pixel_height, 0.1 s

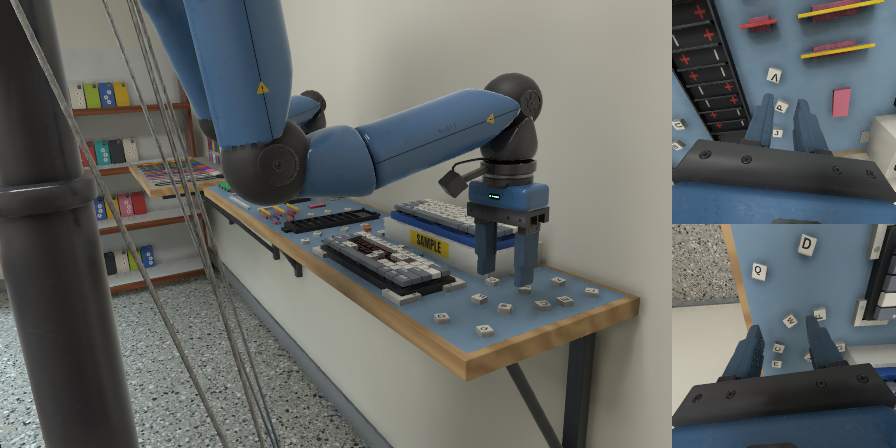R 219 251 638, 0 100 -1, -55 1 84, 52. L -66 254 1291, 0 100 0, -13 0 99, 27. Base. Camera 319, -1 26 97, 100 6 0

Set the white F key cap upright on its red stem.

R484266061501497499475 L309194058500509500500 B500500500
